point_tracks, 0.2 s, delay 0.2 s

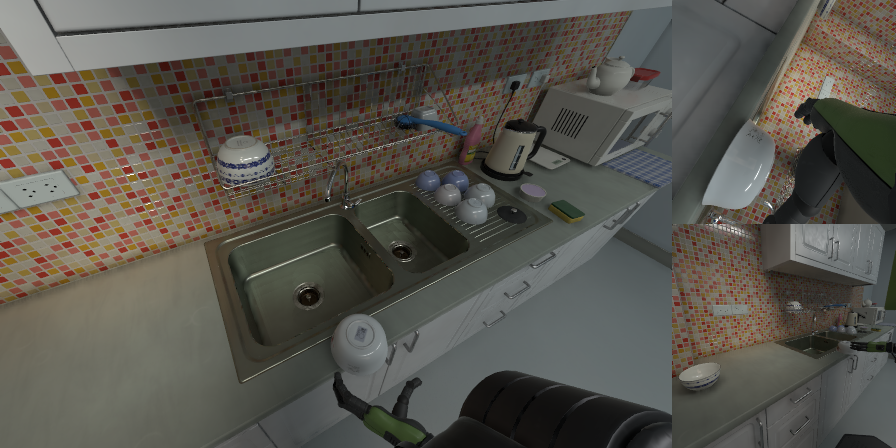R 86 320 587, -2 -57 82, -100 -2 -4, 96, tips 15 -36 106, 21 130 108, 4 130 108, -13 131 104. Base. Head -29 43. Camera 702, 0 -73 -68
0: (385.3, 443.6, 0.489)
1: (402.9, 374.2, 0.589)
2: (348.4, 374.2, 0.585)
3: (0.015, -0.036, 0.106)
4: (0.021, 0.130, 0.108)
5: (0.004, 0.130, 0.108)
6: (-0.013, 0.131, 0.104)
base: (0.000, 0.000, 0.000)
head: (-0.500, 0.750)

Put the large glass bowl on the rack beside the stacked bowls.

0: (374.2, 421.3, 0.485)
1: (392.0, 368.6, 0.602)
2: (339.7, 361.0, 0.593)
3: (0.015, -0.037, 0.107)
4: (0.021, 0.130, 0.107)
